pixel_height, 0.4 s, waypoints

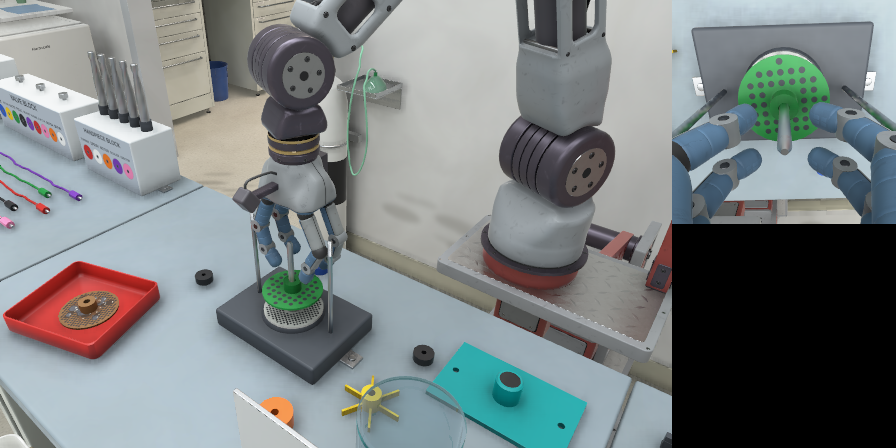R -48 399 549, 0 100 0, -78 0 63, 36, tips 19 -26 147, 18 26 147, -18 26 146, -18 -26 147. Base. Camera 511, 0 53 85, 100 0 0

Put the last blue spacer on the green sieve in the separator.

R298211178500500500499t500500500i500500500m500500500r500500500 B500500500
